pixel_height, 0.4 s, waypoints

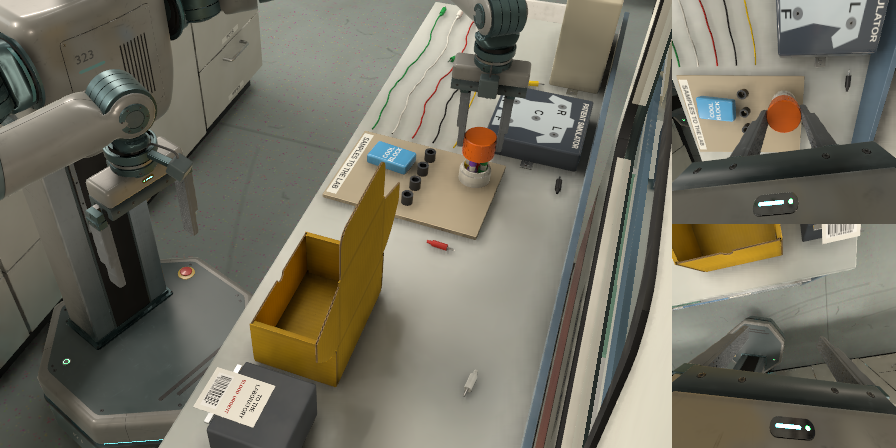R -270 799 791, 0 100 0, -65 0 -76, 128. L 266 854 1131, 0 100 0, 97 0 -25, 59. Base. Camera 956, 0 69 73, 100 0 0

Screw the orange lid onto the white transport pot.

R154249158 L477154068500500500492 B500500500
